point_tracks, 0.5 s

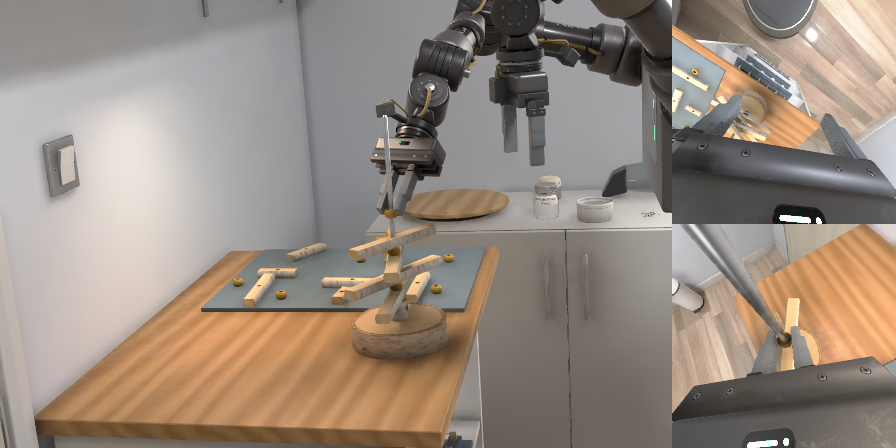R 89 -29 1657, -32 86 -40, -85 -6 53, 20. L 282 -110 1547, 8 97 25, 15 23 -96, 110. Base. Camera 611, -8 -97 -24
0: (411.6, 143.7, 1.706)
1: (401.3, 205.9, 1.646)
2: (379.5, 204.6, 1.668)
10: (519.5, 69.9, 1.517)
11: (537.1, 157.1, 1.485)
12: (508.8, 142.9, 1.609)
base: (0.000, 0.000, 0.000)

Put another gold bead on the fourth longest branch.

0: (413.1, 163.4, 1.713)
1: (397.4, 225.5, 1.660)
2: (386.6, 224.8, 1.670)
10: (519.8, 69.7, 1.518)
11: (537.3, 156.9, 1.485)
12: (509.0, 142.8, 1.610)
